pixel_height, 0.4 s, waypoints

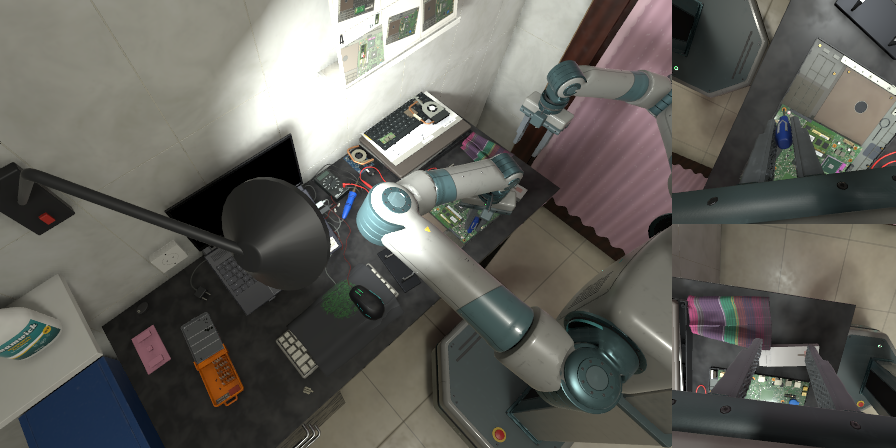R 545 983 785, 0 100 0, 64 0 -77, 60. L 345 1017 528, -1 100 -1, -97 0 24, 19. Base. Camera 1131, -5 88 47, 100 5 0

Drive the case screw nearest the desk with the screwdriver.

R526144148 L471225109501544500481 B500500500
